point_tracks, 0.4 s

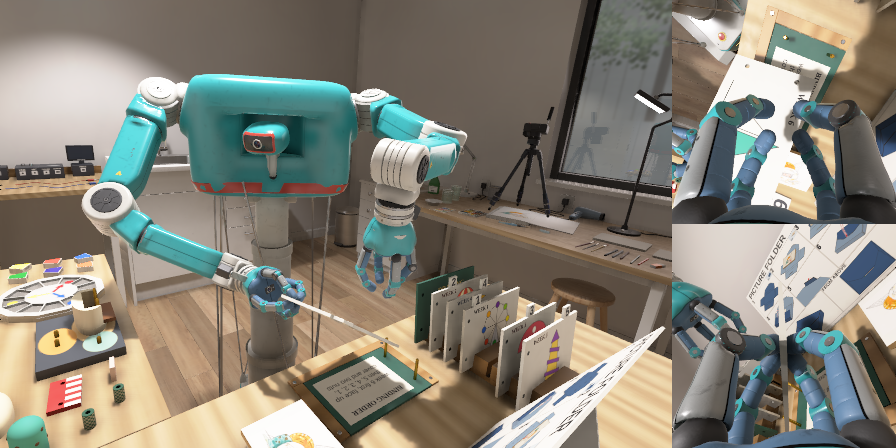R -74 135 644, 70 15 -70, 15 93 34, 5, tips 0 -10 119, 9 0 119, 0 9 119, -10 0 119. L 82 104 635, -6 89 45, 98 -4 20, 25, tips 0 20 123, 20 0 123, 0 -19 123, -20 0 123. Base. Camera 477, 5 -96 -29
0: (255.3, 282.5, 0.728)
1: (291.4, 294.0, 0.639)
2: (294.2, 306.5, 0.648)
3: (0.000, -0.010, 0.119)
4: (0.009, 0.000, 0.119)
5: (0.000, 0.009, 0.119)
6: (-0.010, 0.000, 0.119)
10: (391.3, 220.8, 0.581)
11: (395.2, 282.3, 0.639)
12: (370.0, 284.1, 0.630)
13: (0.000, 0.020, 0.123)
14: (0.020, 0.000, 0.123)
15: (0.000, -0.019, 0.123)
16: (-0.020, 0.000, 0.123)
base: (0.000, 0.000, 0.000)

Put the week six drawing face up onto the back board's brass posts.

0: (266.2, 305.1, 0.713)
1: (300.9, 331.5, 0.623)
2: (306.3, 337.1, 0.635)
3: (0.000, 0.004, 0.110)
4: (-0.013, 0.000, 0.103)
5: (0.000, -0.014, 0.102)
6: (0.014, 0.000, 0.102)
10: (380.9, 240.7, 0.589)
11: (397.7, 299.0, 0.642)
12: (371.6, 301.4, 0.644)
14: (0.020, 0.000, 0.124)
15: (0.000, -0.020, 0.123)
